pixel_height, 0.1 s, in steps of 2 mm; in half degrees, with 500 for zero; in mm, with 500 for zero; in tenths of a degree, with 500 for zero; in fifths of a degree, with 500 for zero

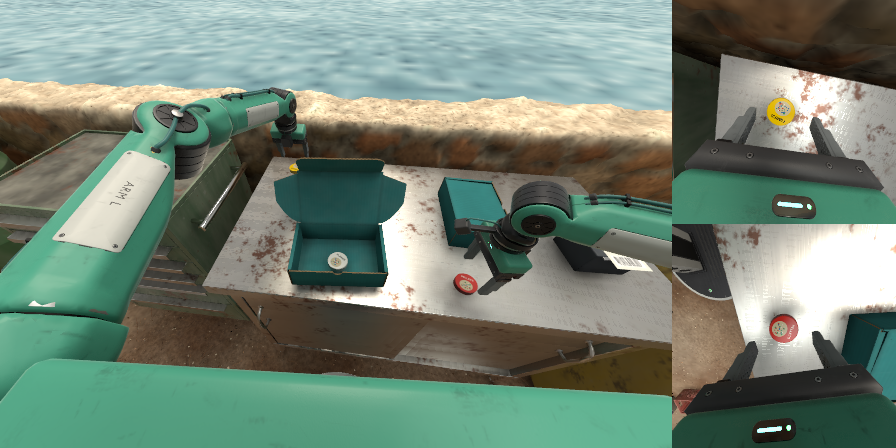R 328 467 258, 0 100 1, 3 -1 100, 81. L -156 463 752, 3 97 26, 99 0 -11, 80. Base. Head 3 49. Camera 1436, 0 75 66, 100 0 0

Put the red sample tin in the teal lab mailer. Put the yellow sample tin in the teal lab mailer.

R469278468 L294161469500500500500 B500500500
